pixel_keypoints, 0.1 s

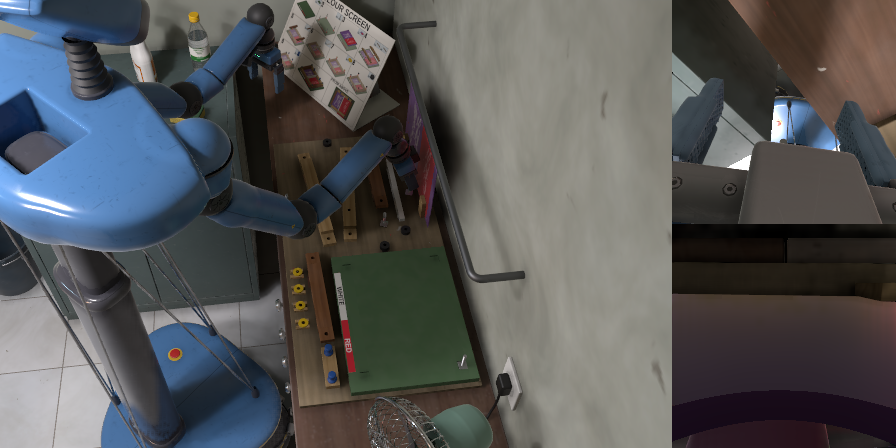R 204 -118 2015, 33 52 79, 31 73 -61, 28. L -207 -428 2200, 0 63 77, 77 50 -41, 94. Base. Camera 1547, 0 -63 -77

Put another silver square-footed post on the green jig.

R561400504570429504575448504 L427236500 B500500500
